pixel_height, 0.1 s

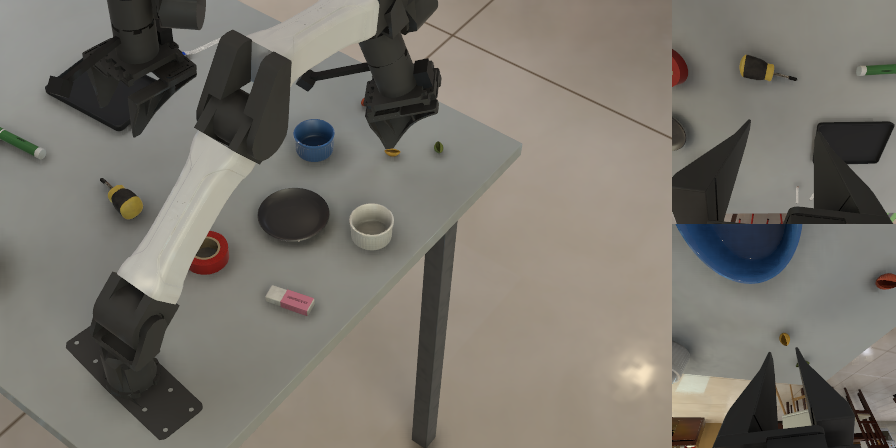R 61 1120 1166, 33 94 -4, 13 0 99, 27. L -311 1045 1133, -3 100 1, -68 -3 74, 75. Camera 1162, -1 75 66, 100 1 0

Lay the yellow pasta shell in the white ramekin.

R389139029500500500501
